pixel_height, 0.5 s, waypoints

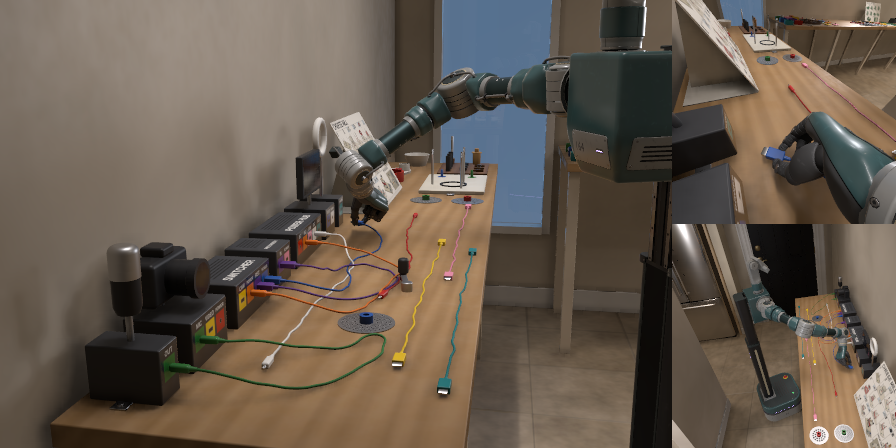R 56 422 1848, -30 85 42, 82 0 58, 5, tips 16 33 124, 15 60 126, 7 45 64, -10 41 57, -21 41 52. Base. Camera 454, 0 23 97, 100 2 0

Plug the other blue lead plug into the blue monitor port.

R359218036500501500495t501514495i503485495m500500499r500500500l500500500 B500500500
